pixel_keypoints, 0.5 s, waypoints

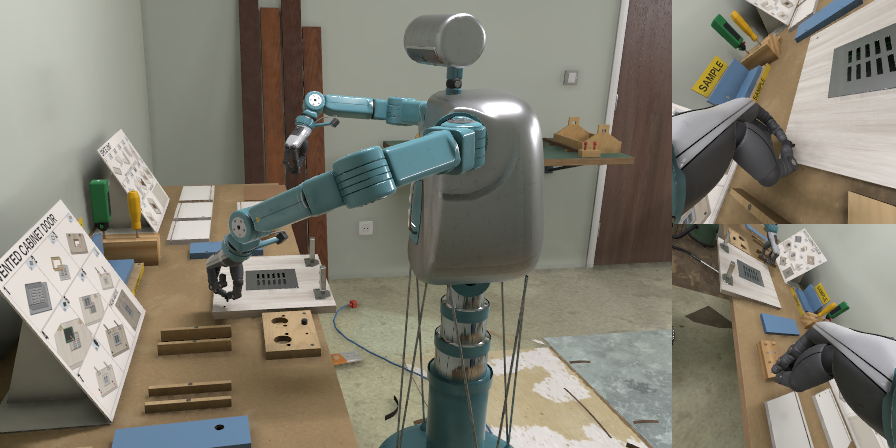R -122 -168 1990, -1 96 29, -58 23 -78, 0, tips 8 40 123, 20 47 125, 3 51 126. L -240 164 1385, 0 96 29, 79 18 -59, 1, tips 18 -34 106, 18 -57 108, 7 -45 63. Base. Camera 602, 1 -96 -29

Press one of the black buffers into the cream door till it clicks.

R460362500463418502457419498t499501500i500500500m500498499 L385536503390614504385612501t500494497i501507496m500500500 B500500500
